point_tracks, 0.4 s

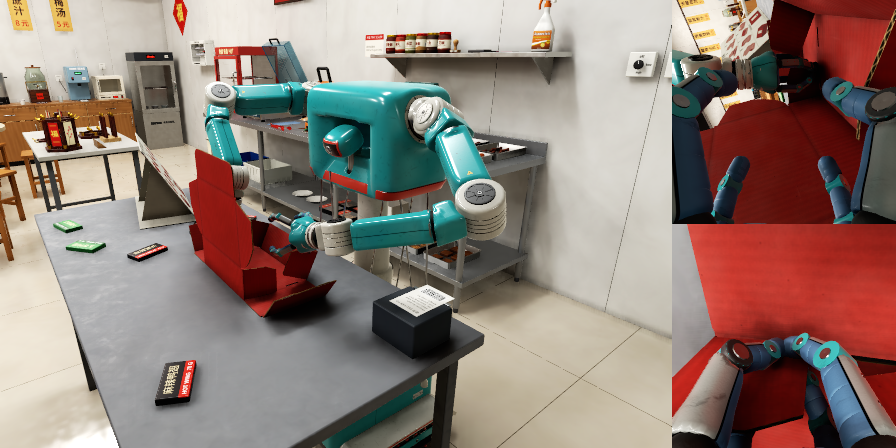R -319 75 1298, -16 96 22, 98 18 -10, 1, tips 0 -6 123, 7 0 123, 0 8 123, -9 0 121. L -124 23 1106, -61 -2 79, 58 67 46, 81, tips 0 44 123, 50 0 123, 0 -50 123, -50 0 123. Base. Camera 547, -1 -94 -35
0: (229.3, 208.9, 1.271)
1: (221.6, 248.3, 1.299)
2: (228.4, 249.7, 1.297)
3: (0.000, -0.006, 0.123)
4: (0.007, 0.000, 0.123)
5: (0.000, 0.008, 0.123)
6: (-0.009, 0.000, 0.121)
10: (312.5, 234.3, 1.011)
11: (297.4, 245.6, 1.129)
12: (271.7, 218.5, 1.083)
13: (0.000, 0.044, 0.123)
14: (0.050, 0.000, 0.123)
15: (0.000, -0.050, 0.123)
16: (-0.050, 0.000, 0.123)
base: (0.000, 0.000, 0.000)

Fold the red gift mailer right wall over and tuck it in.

0: (228.4, 210.3, 1.271)
1: (221.1, 249.6, 1.301)
2: (227.6, 250.9, 1.298)
3: (0.001, 0.010, 0.113)
4: (-0.017, -0.002, 0.106)
5: (0.002, -0.013, 0.109)
6: (0.008, -0.002, 0.111)
10: (298.9, 246.5, 0.994)
11: (289.2, 255.9, 1.119)
12: (256.3, 229.8, 1.064)
13: (0.000, 0.056, 0.122)
